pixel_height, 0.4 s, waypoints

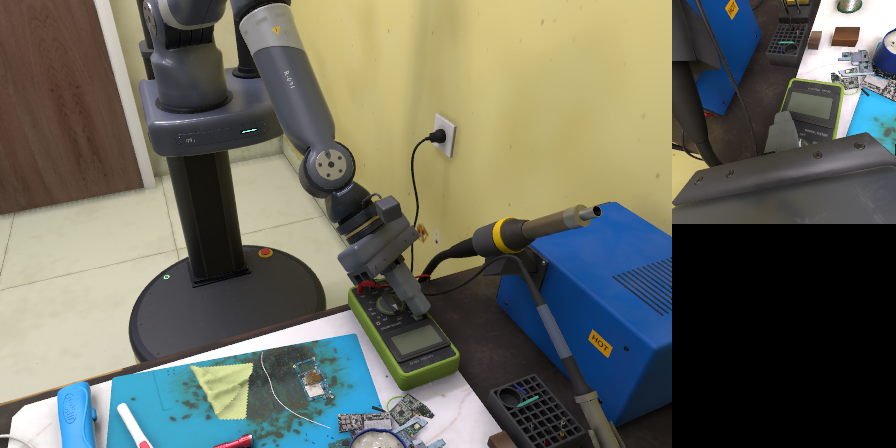R 109 486 492, 56 69 -45, -62 -1 -78, 0. Camera 541, -1 58 82, 100 1 0

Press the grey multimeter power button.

R417308047500500500501
